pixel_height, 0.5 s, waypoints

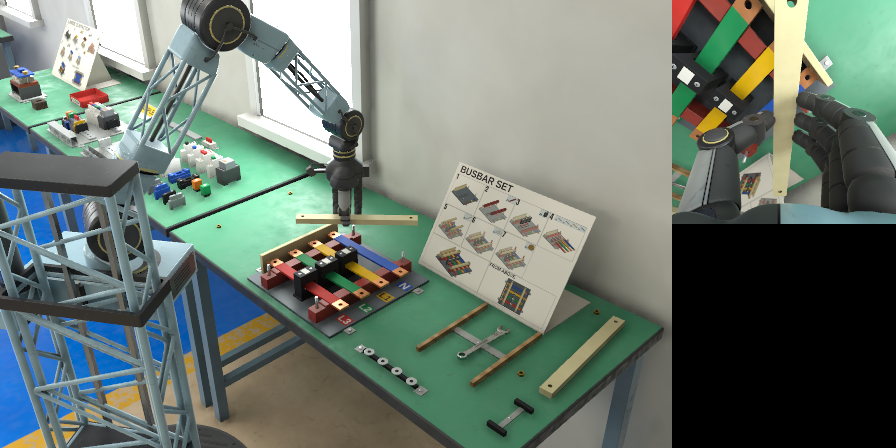R -6 928 1686, 0 100 4, 8 -4 100, 24, tips 0 -24 175, 30 23 177, 0 23 177, -30 23 178. Base. Camera 1066, -2 49 87, 100 4 0

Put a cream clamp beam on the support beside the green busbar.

R351244138500431501485t500522491i500487496m500487496r500486496 B500500500
